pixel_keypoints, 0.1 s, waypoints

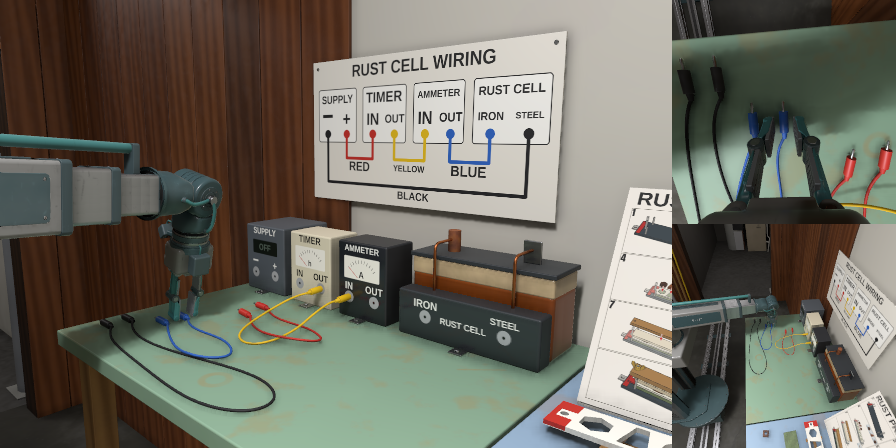R -282 157 1013, -18 92 34, 72 -12 69, 24. Camera 1141, 0 -99 -16

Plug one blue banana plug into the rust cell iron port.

R353540500337631501359623500
